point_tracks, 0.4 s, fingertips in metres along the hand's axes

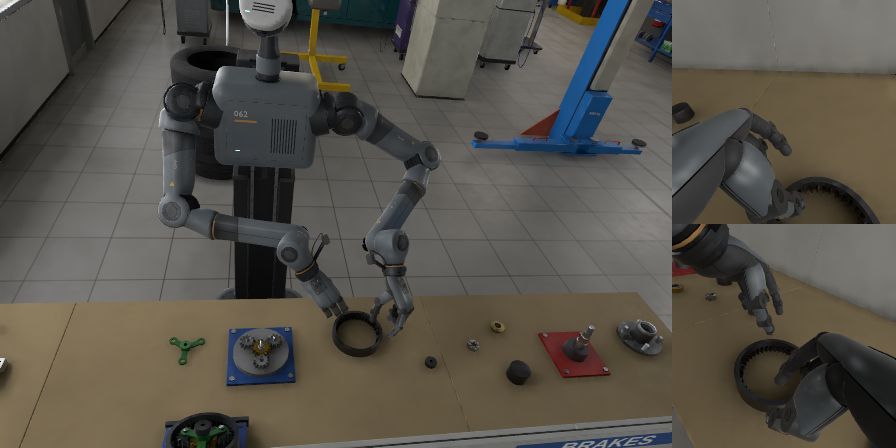R 2 226 1272, 24 56 80, 52 62 -59, 15, tips 17 24 124, 25 68 125, 6 44 75, -13 40 67. L 125 270 1217, -47 83 31, -69 -56 46, 28, tips 16 -16 123, 26 -77 125, 6 -44 75, -13 -40 66. Base. Camera 1034, 13 -78 -62
0: (324.7, 285.0, 1.177)
1: (332.5, 299.7, 1.282)
2: (339.0, 308.8, 1.262)
3 thumb: (0.017, 0.024, 0.124)
4 index: (0.025, 0.068, 0.125)
5 middle: (0.006, 0.044, 0.075)
6 ring: (-0.013, 0.040, 0.067)
10: (405.0, 289.0, 1.180)
11: (375.3, 318.4, 1.228)
12: (388.6, 330.3, 1.205)
13 thumb: (0.016, -0.016, 0.123)
14 index: (0.026, -0.077, 0.125)
15 middle: (0.006, -0.044, 0.075)
16 ring: (-0.013, -0.040, 0.066)
base: (0.000, 0.000, 0.000)

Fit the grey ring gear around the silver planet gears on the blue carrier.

0: (324.6, 285.4, 1.179)
1: (332.6, 300.3, 1.284)
2: (338.9, 309.1, 1.264)
3 thumb: (0.017, 0.025, 0.123)
6 ring: (-0.013, 0.039, 0.067)
10: (405.5, 292.8, 1.188)
11: (376.2, 322.1, 1.236)
12: (389.7, 334.0, 1.214)
13 thumb: (0.016, -0.015, 0.123)
15 middle: (0.006, -0.044, 0.074)
16 ring: (-0.013, -0.041, 0.066)
